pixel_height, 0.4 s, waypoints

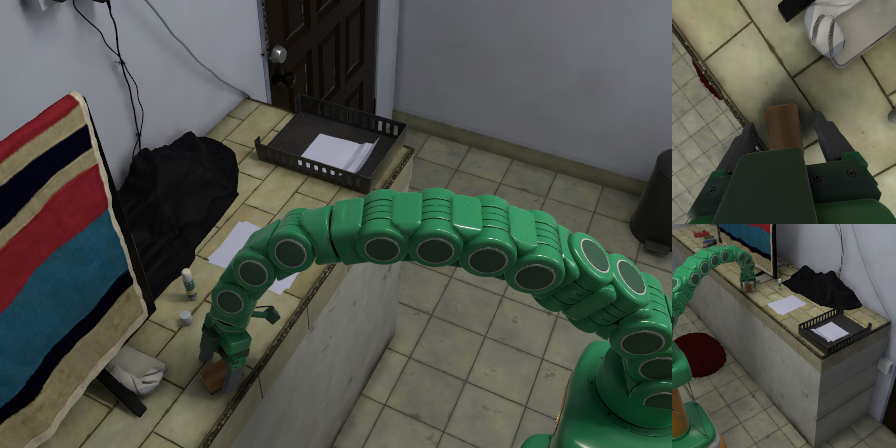R -245 1102 700, -28 94 -21, -61 0 79, 80. Camera 1132, -1 71 71, 100 1 0

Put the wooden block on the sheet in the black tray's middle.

R218372022500499500500
